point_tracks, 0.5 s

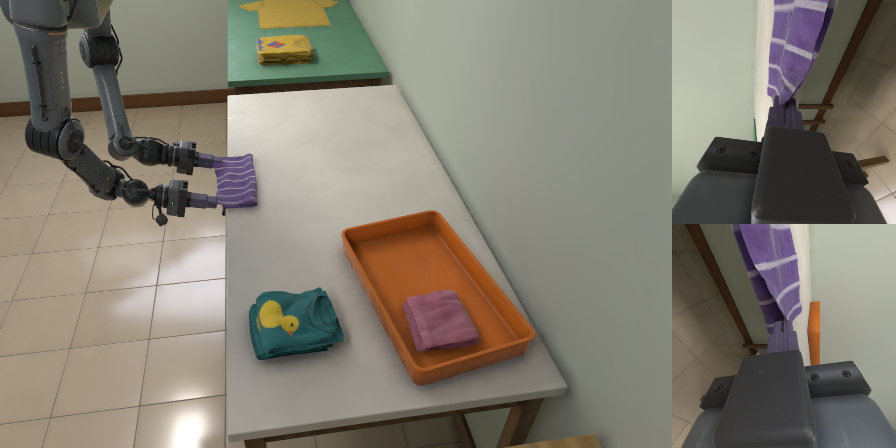R -352 -62 1531, 95 11 28, 26 -78 -58, 2. L -375 -196 1706, 95 11 28, -26 77 58, 6. Base. Camera 933, 0 -78 -63
0: (168.1, 196.3, 1.497)
1: (211.4, 204.4, 1.538)
2: (212.3, 198.3, 1.525)
10: (178.0, 155.9, 1.672)
11: (216.5, 164.9, 1.713)
12: (217.6, 158.0, 1.698)
base: (0.000, 0.000, 0.000)

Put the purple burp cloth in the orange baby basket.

0: (168.0, 197.5, 1.500)
1: (211.2, 205.4, 1.539)
2: (212.1, 199.7, 1.527)
10: (178.0, 155.9, 1.671)
11: (216.6, 164.7, 1.713)
12: (217.6, 158.2, 1.698)
